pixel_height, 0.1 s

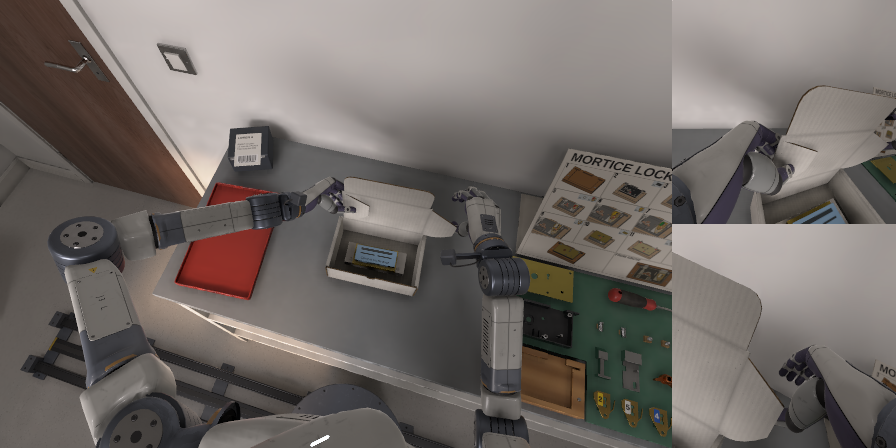R 251 777 403, -18 83 53, 17 -50 85, 45, tips 12 17 124, 21 77 126, 4 77 125, -13 77 122, -27 80 109. L 9 793 430, 78 60 -19, -28 6 -96, 1, tips 17 -41 122, 24 -57 125, 5 -57 122, -13 -56 122, -27 -57 110. Base. Camera 946, -3 90 44, 100 4 0

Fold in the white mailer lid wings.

R449216170499500501506t504495500i500503500m500503500r500503500l500503500 L352206154500500500499t503471485i496521490m500507497r501505498l500500500 B500500500
